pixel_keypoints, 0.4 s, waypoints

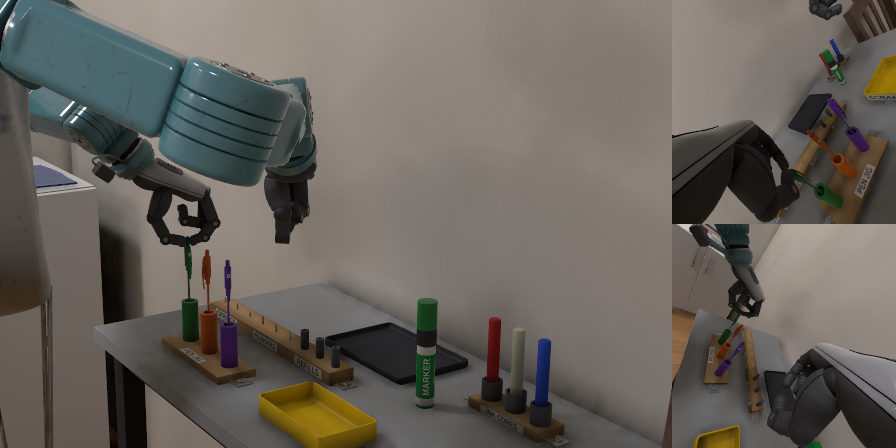R -59 19 1390, 1 93 36, 15 -36 92, 5, tips 17 32 106, 18 62 108, 6 43 74. L -211 33 1621, 9 95 30, -97 16 -20, 0, tips 18 -35 107, 19 -53 108, 7 -45 63. Base. Camera 1384, 1 -97 -26

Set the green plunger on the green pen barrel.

R449385501451526502454517499t500500501i500500500m500500500 L343409499345530499363527500t500503500i499492500m500501504 B500501500
